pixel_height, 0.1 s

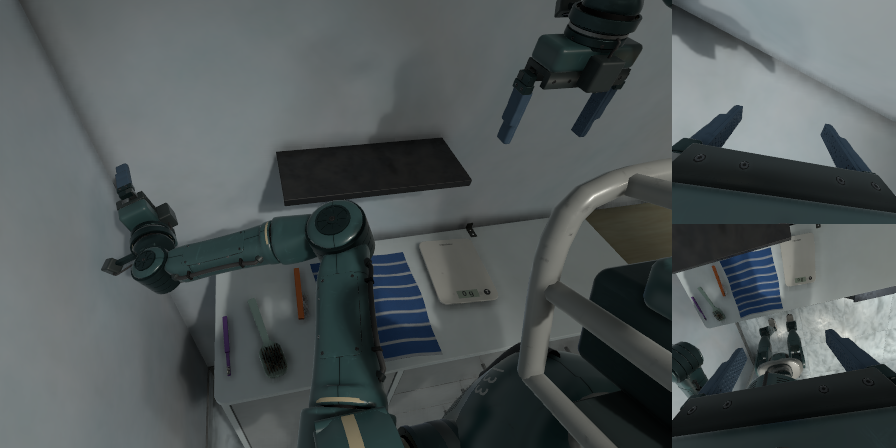R 305 273 451, 0 100 0, 98 0 21, 110. L -355 497 535, -45 3 89, -21 -97 -7, 110. Base. Camera 864, 3 73 69, 100 -4 0

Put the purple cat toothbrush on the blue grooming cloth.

R544128591 L147196357476520532500 B500500500
